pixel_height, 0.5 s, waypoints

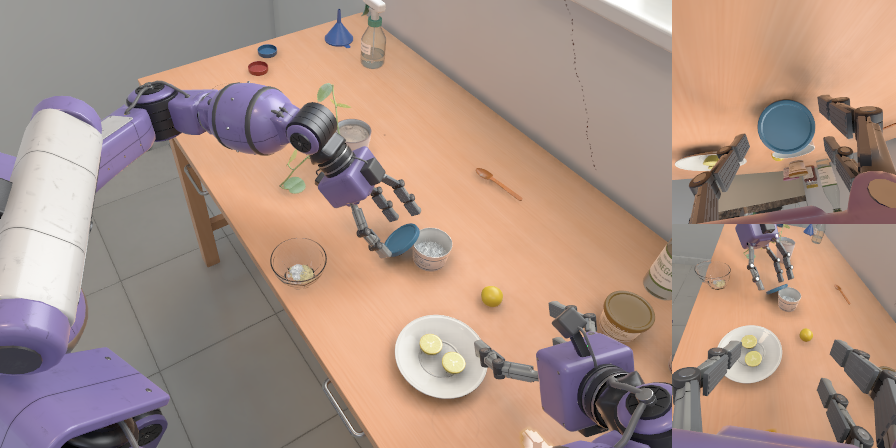R 256 663 388, -22 62 76, 96 0 28, 105. L 109 767 676, 60 76 -25, 39 -1 92, 94. Camera 818, 0 74 67, 100 0 0

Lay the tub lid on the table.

R520338154 L395234042499500499476
